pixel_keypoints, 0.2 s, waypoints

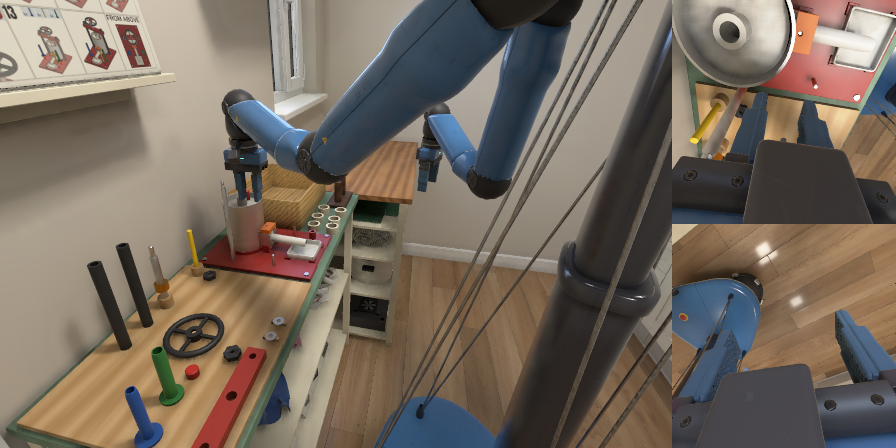R 307 -138 1158, -1 88 47, 53 -39 75, 94. L -224 -75 901, -1 88 48, 97 12 -19, 32. Base. Camera 557, 1 -88 -47

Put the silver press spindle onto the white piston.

R594385501584445501595430501 L397400440412471448393466448 B500500500
